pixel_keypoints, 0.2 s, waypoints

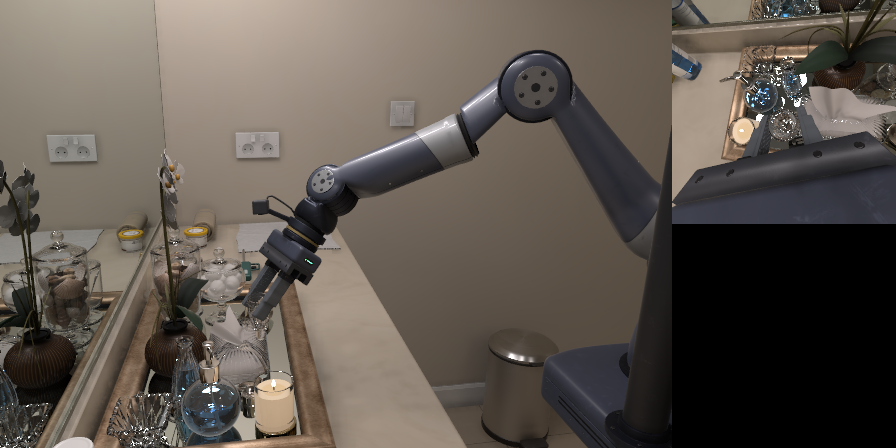R -128 132 895, -55 83 -6, -48 -26 84, 38. Camera 1363, 1 -96 -28

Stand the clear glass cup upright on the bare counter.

R491542525459643528446624522
